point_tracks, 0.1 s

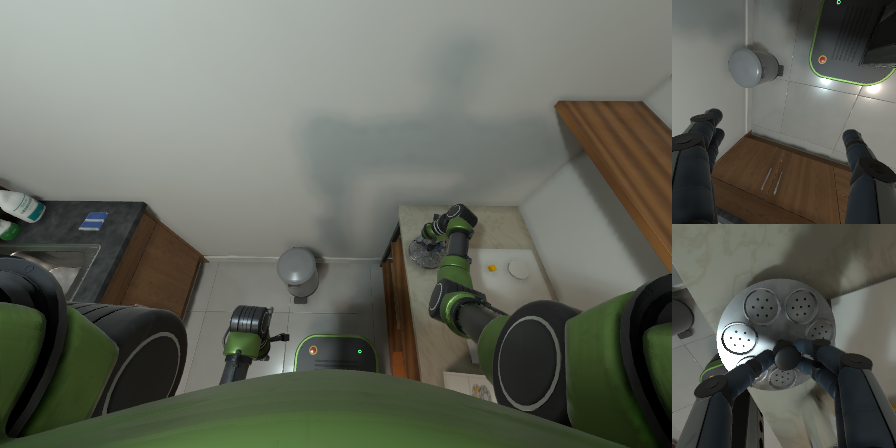R 395 95 1009, 19 54 82, 96 8 -28, 19, tips 0 -18 144, 12 19 146, -12 18 146. L -228 362 794, -8 23 97, 4 97 -23, 126, tips 0 75 145, 12 -74 147, -12 -74 147. Base. Camera 1821, 0 -50 -87
0: (433.3, 230.9, 0.910)
1: (424.2, 245.1, 1.014)
2: (434.2, 246.1, 1.003)
3: (0.000, -0.018, 0.144)
4: (0.012, 0.019, 0.146)
5: (-0.012, 0.018, 0.146)
10: (257.8, 341.3, 0.678)
11: (265.5, 356.8, 0.777)
12: (266.6, 309.1, 0.811)
13: (0.000, 0.075, 0.145)
14: (0.012, -0.074, 0.147)
15: (-0.012, -0.074, 0.147)
base: (0.000, 0.000, 0.000)

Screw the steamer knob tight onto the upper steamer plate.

0: (435.0, 227.7, 0.919)
1: (426.8, 243.3, 1.018)
2: (431.7, 246.8, 1.005)
3: (0.000, 0.006, 0.132)
4: (0.012, 0.000, 0.138)
5: (-0.012, -0.002, 0.138)
10: (257.9, 341.1, 0.678)
11: (265.5, 356.7, 0.777)
12: (266.7, 309.0, 0.811)
